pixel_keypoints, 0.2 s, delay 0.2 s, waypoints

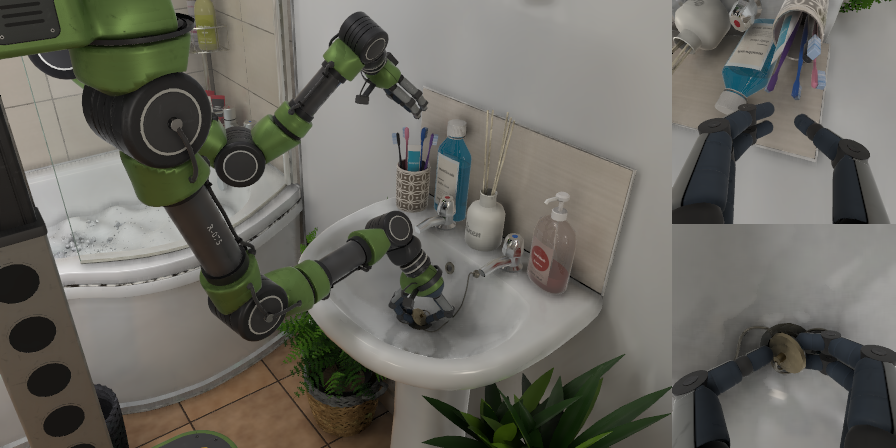R 183 211 1302, 6 82 57, -92 -17 35, 22, tips 0 -19 128, 12 20 129, -12 20 130. L 173 -258 1339, 66 56 50, -40 -30 87, 22, tips 0 20 146, 12 -19 146, -12 -19 147. Camera 1582, -2 -86 -52

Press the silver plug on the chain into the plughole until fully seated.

R587577497596645496574637498t500496501i500503501m500502500 L543271501571324501581328501t500499499i500500500m500500500
